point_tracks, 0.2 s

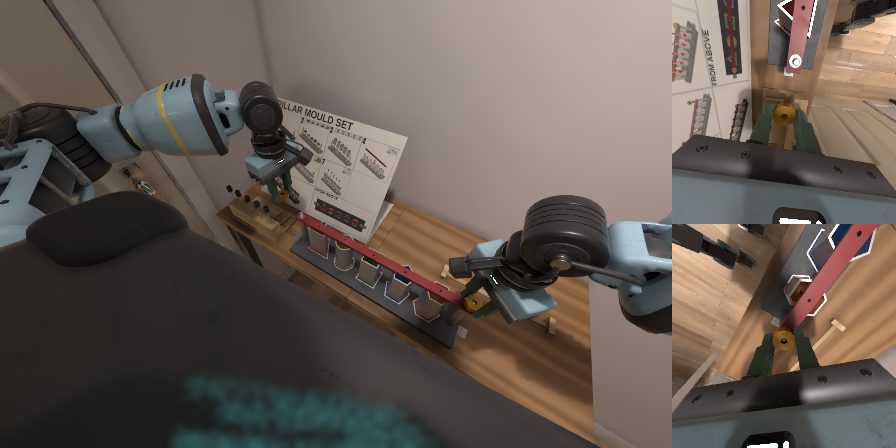R 255 145 421, 0 63 77, -23 -75 62, 28. L -135 -77 573, 0 63 77, -64 60 -49, 29. Base. Head 28 51. Camera 552, 0 -63 -77
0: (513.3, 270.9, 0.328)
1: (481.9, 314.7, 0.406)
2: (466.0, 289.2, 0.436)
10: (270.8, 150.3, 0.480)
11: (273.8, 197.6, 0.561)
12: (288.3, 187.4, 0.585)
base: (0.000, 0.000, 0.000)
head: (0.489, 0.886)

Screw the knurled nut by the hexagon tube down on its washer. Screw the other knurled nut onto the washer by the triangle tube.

0: (512.4, 270.3, 0.328)
1: (474.5, 310.9, 0.410)
2: (471.6, 291.6, 0.433)
10: (283.5, 156.4, 0.461)
11: (287.7, 204.0, 0.543)
12: (296.4, 193.9, 0.565)
head: (0.487, 0.886)
